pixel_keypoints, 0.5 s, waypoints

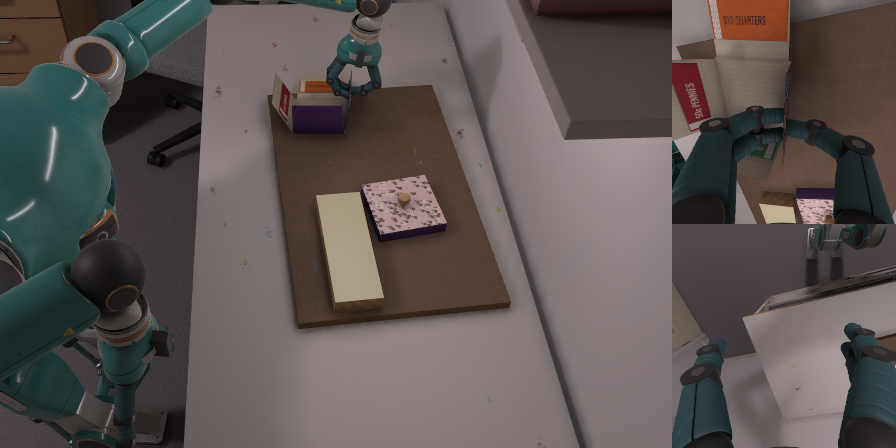R -235 207 931, -4 66 75, 10 -74 66, 126, tips 0 -75 146, 12 74 147, -12 74 147. L 27 -275 1612, -18 65 74, 98 15 11, 0, tips 0 9 128, 12 -5 132, -12 -5 132. Base. Camera 1106, 4 -66 -75

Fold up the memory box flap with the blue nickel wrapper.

L523239501516309501507306501t500502500i500498500m500498500 B500500500
